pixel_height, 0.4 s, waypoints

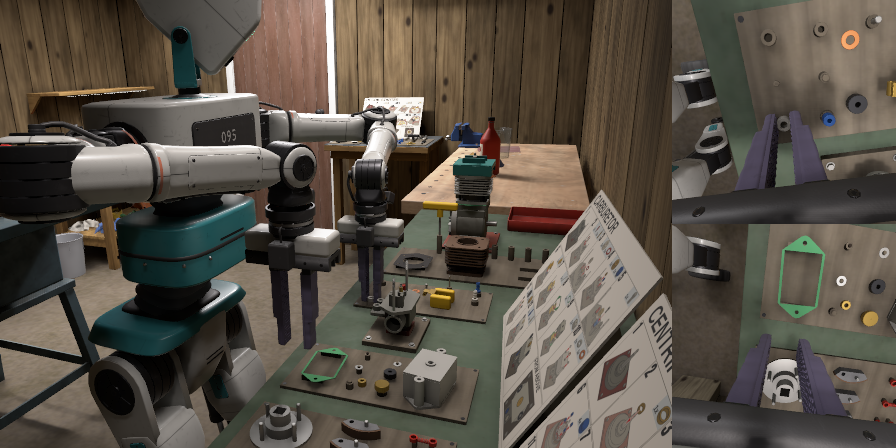R -70 385 732, 0 100 1, 93 1 -36, 30. L 61 467 1063, 0 100 0, 93 0 -36, 15. Base. Camera 480, -1 28 96, 100 3 0

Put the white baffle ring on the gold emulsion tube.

R296335096499499499500 L370286031500500500494 B500500500
